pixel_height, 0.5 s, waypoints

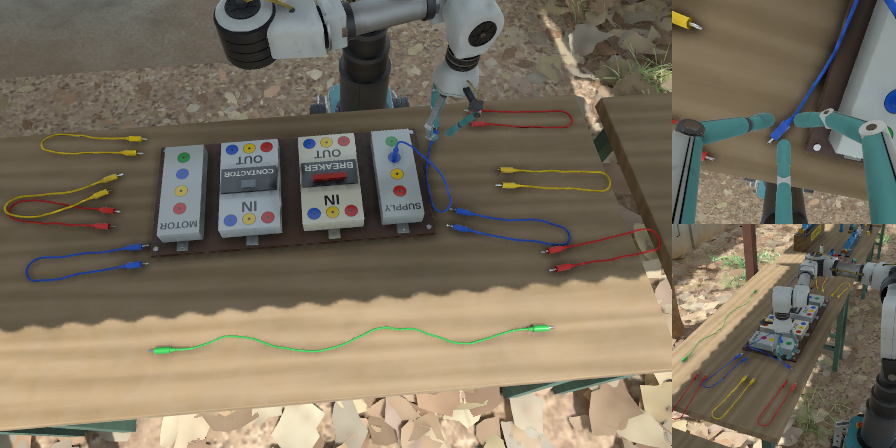R 215 820 629, 0 100 0, -98 0 21, 26, tips 0 -19 200, 16 10 199, -17 10 200. Base. Camera 876, -2 90 44, 100 2 0

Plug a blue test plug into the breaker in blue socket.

R430136011500495500499t500500500i500500500m500500500 B500500500
